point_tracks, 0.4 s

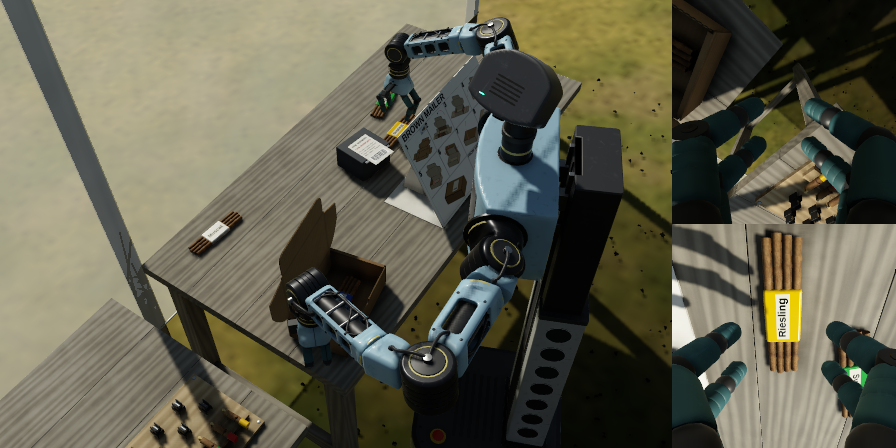R 190 -349 2181, 5 66 75, -83 -39 40, 65, tips 19 -41 131, 19 41 131, -19 41 131, -19 -41 131. L -41 271 1513, 5 66 75, 14 74 -66, 30, tips 19 23 131, 19 -23 131, -19 -23 131, -19 23 131. Base. Camera 1495, -6 -66 -75
0: (397.9, 76.4, 2.092)
1: (409.6, 113.0, 2.164)
2: (385.5, 104.1, 2.198)
3: (0.019, -0.041, 0.131)
4: (0.019, 0.041, 0.131)
5: (-0.019, 0.041, 0.131)
6: (-0.019, -0.041, 0.131)
10: (311.3, 319.1, 1.423)
11: (317.3, 361.4, 1.496)
12: (314.4, 341.1, 1.529)
13: (0.019, 0.023, 0.131)
14: (0.019, -0.023, 0.131)
15: (-0.019, -0.023, 0.131)
16: (-0.019, 0.023, 0.131)
base: (0.000, 0.000, 0.000)

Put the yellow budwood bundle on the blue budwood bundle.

0: (397.5, 85.6, 2.116)
1: (409.2, 121.6, 2.189)
2: (385.3, 112.5, 2.223)
10: (311.4, 319.1, 1.423)
11: (317.3, 361.3, 1.496)
12: (314.5, 341.0, 1.529)
13: (0.019, 0.024, 0.131)
14: (0.019, -0.023, 0.132)
15: (-0.019, -0.024, 0.131)
16: (-0.019, 0.023, 0.130)
